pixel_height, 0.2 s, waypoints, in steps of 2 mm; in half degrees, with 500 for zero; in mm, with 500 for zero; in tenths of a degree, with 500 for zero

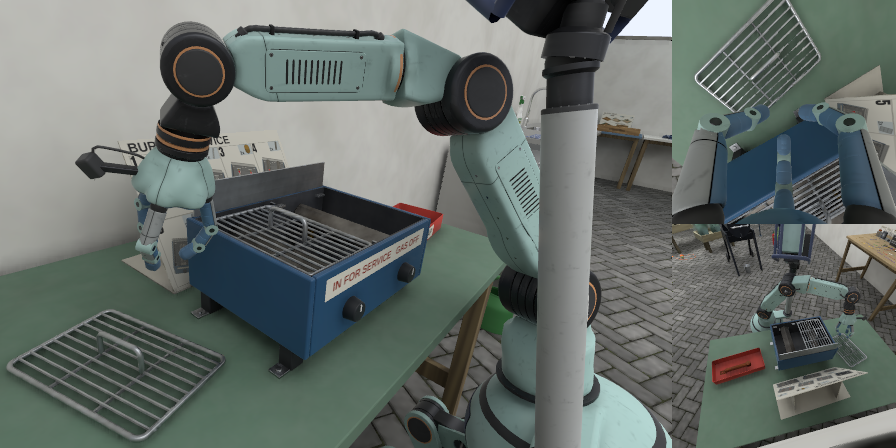R -213 242 470, -26 96 13, 6 -11 99, 39, tips 0 -27 146, 24 14 146, -24 14 146. Base. Camera 1173, 3 36 93, 100 -10 0

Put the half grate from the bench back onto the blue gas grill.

R144275450495529512500t500500500i500501500m500501500 B500500500
